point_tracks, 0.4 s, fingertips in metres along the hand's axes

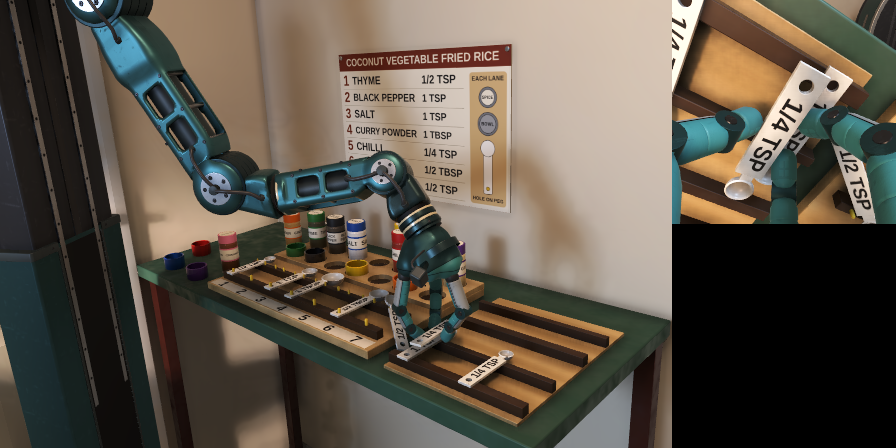R 146 159 916, 8 96 28, -68 -15 72, 27, tips 0 -25 150, 17 10 153, -17 10 152. Base. Camera 479, -7 -96 -28
0: (428.2, 253.0, 0.883)
1: (443.8, 331.8, 0.900)
2: (419.3, 323.4, 0.933)
3 thumb: (0.000, -0.025, 0.150)
4 index: (0.017, 0.010, 0.153)
5 middle: (-0.017, 0.010, 0.152)
base: (0.000, 0.000, 0.000)

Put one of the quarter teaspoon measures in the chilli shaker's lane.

0: (374.2, 227.2, 0.967)
1: (390.1, 299.7, 0.982)
2: (370.0, 293.8, 1.015)
3 thumb: (0.000, -0.023, 0.156)
4 index: (0.017, 0.010, 0.152)
5 middle: (-0.016, 0.010, 0.154)
